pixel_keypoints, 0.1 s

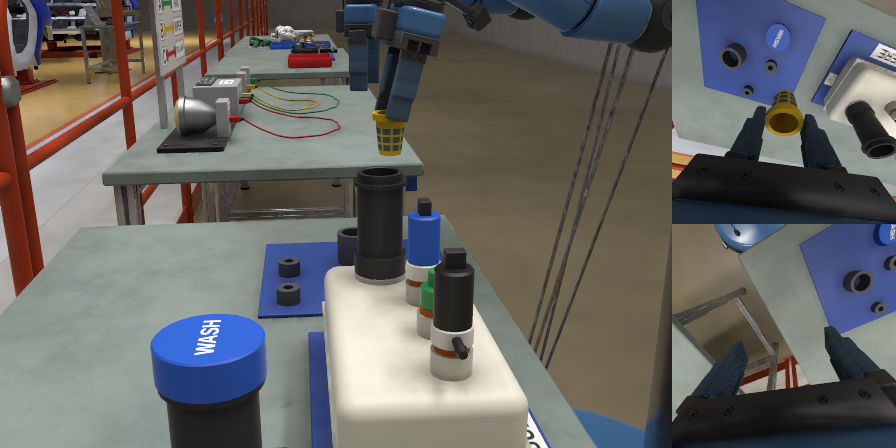R 49 -244 1224, 2 95 31, -23 30 -92, 94. L 72 -148 918, -22 94 27, 18 31 -93, 44. Base. Camera 400, -2 -95 -31

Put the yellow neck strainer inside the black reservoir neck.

R527173500 L586164441567321445555311439 B500500500
